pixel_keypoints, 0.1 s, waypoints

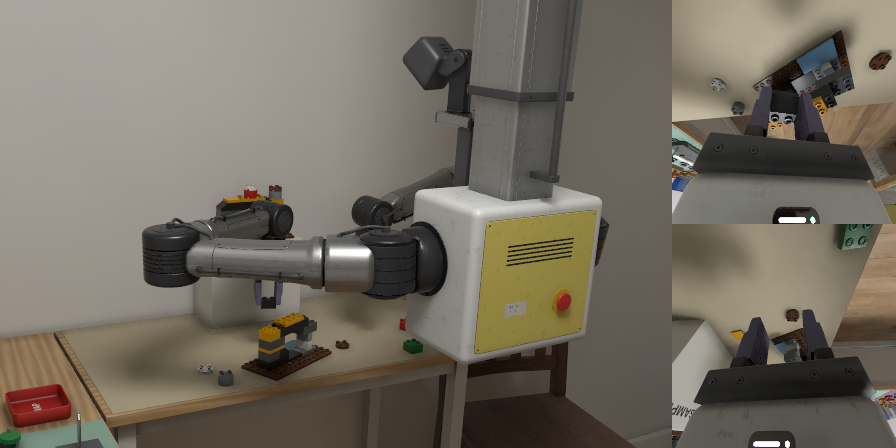R 73 145 1936, -5 97 24, 60 22 -77, 44. L -146 157 1823, -5 97 24, 98 1 20, 30. Base. Camera 734, 5 -97 -24

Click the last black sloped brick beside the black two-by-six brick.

R559521529548589529564601528 L471525514473606509466603520 B500500500
